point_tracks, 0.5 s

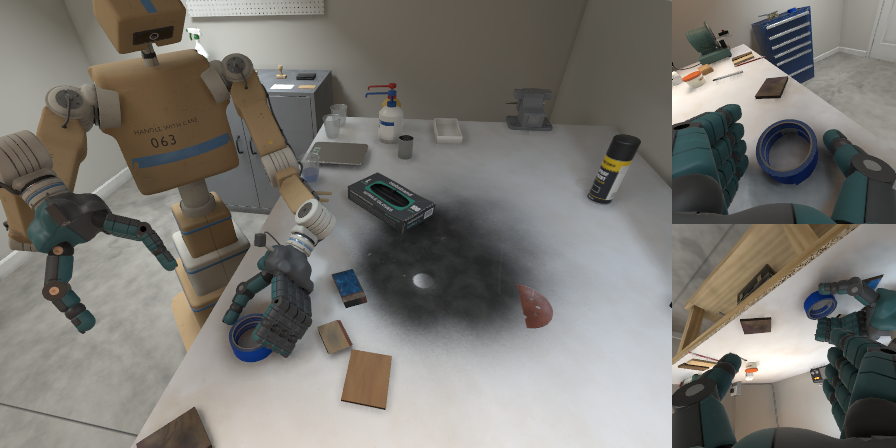R -359 106 622, 59 80 14, 71 -59 40, 127, tips 0 -77 181, 43 75 184, 14 75 184, -14 75 184, -43 75 184. L -168 207 748, -46 82 -34, -76 -16 64, 116, tips 0 72 181, 43 -70 184, 14 -70 184, -14 -70 184, -43 -70 184. Camera 660, -5 -79 -61
0: (76.6, 229.0, 0.606)
1: (82.4, 314.6, 0.593)
2: (163.1, 258.3, 0.652)
3: (0.000, -0.077, 0.181)
4: (0.043, 0.075, 0.184)
5: (0.014, 0.075, 0.184)
6: (-0.014, 0.075, 0.184)
7: (-0.043, 0.075, 0.184)
10: (282.5, 273.3, 0.789)
11: (233.5, 313.6, 0.791)
12: (274.3, 335.9, 0.705)
13: (0.000, 0.072, 0.181)
14: (0.043, -0.070, 0.184)
15: (0.014, -0.070, 0.184)
16: (-0.014, -0.070, 0.184)
17: (-0.043, -0.070, 0.184)

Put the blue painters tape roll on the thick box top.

0: (76.6, 229.1, 0.606)
1: (82.0, 314.9, 0.593)
2: (163.3, 258.2, 0.652)
3: (0.000, -0.078, 0.181)
4: (0.043, 0.076, 0.183)
5: (0.014, 0.076, 0.183)
6: (-0.014, 0.076, 0.183)
7: (-0.043, 0.076, 0.183)
10: (281.8, 268.2, 0.779)
11: (231.6, 308.7, 0.783)
12: (274.1, 331.4, 0.693)
13: (0.000, 0.075, 0.181)
14: (0.043, -0.071, 0.184)
15: (0.014, -0.071, 0.184)
16: (-0.014, -0.071, 0.184)
17: (-0.043, -0.071, 0.184)
